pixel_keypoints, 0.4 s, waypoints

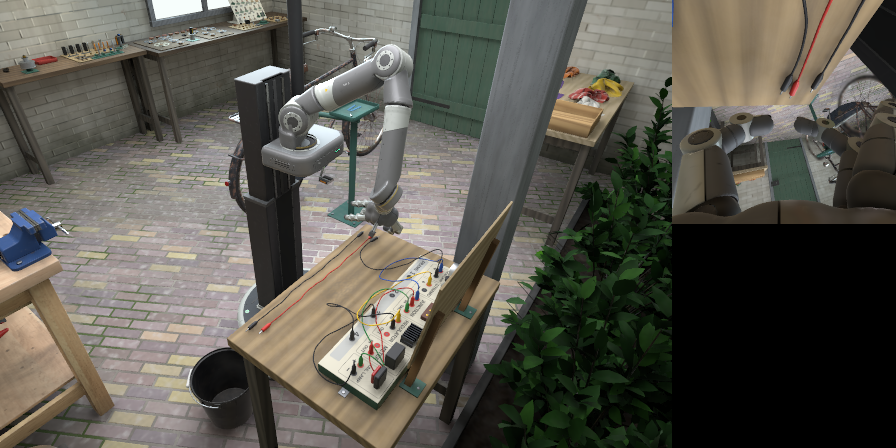R 162 7 1610, 2 37 93, -88 -44 20, 25, tips 0 -25 157, 30 122 159, 0 23 160, -30 124 157. Base. Camera 1039, 1 -81 -59

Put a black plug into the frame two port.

R541501531544518531530511529t500500500i500504496m500500500r500500500 B500500500
